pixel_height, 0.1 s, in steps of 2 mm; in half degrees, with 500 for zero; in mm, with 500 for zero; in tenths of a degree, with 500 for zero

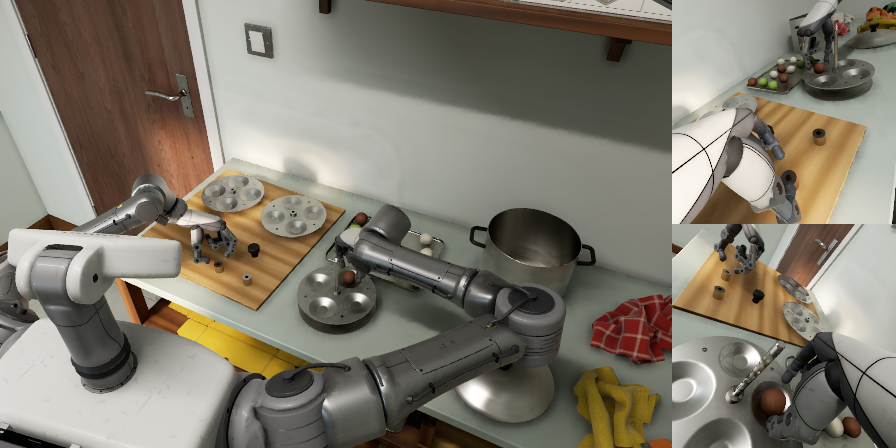R 27 882 879, 0 100 0, -55 0 84, 30, tips 13 19 134, 16 82 135, 7 47 80, -11 43 71. L -305 900 938, 14 94 -30, -90 0 -43, 19, tips 16 -25 122, 18 -76 124, 7 -47 80, -11 -43 71. Base. Camera 1768, 0 64 77, 100 1 0

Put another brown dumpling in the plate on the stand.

R355260449501504498499t500500500i500500500m500500499r500500500 L216258434500500500501t500500500m500499499r500500500 B500500500
